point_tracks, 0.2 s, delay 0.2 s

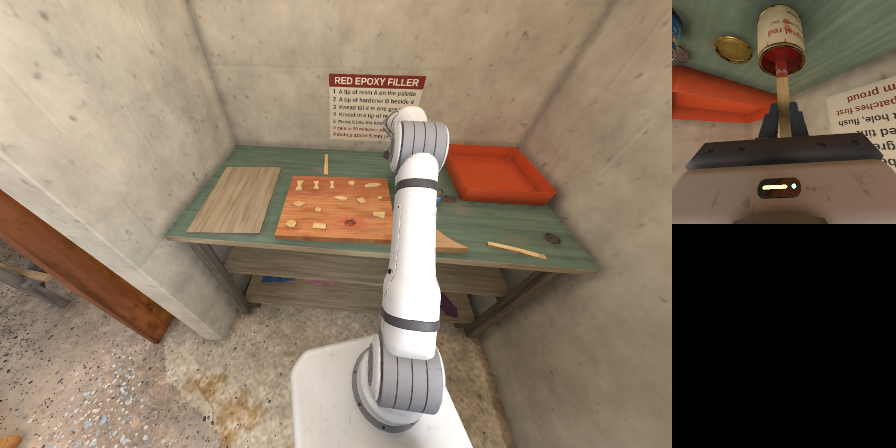R 317 -309 937, 53 12 84, -68 -54 50, 15. Base. Camera 627, 0 -68 -73
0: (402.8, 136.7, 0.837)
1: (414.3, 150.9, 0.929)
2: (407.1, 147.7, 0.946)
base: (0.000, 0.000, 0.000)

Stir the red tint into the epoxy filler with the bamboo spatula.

0: (403.9, 130.9, 0.771)
1: (418.6, 148.8, 0.853)
2: (413.4, 145.7, 0.870)
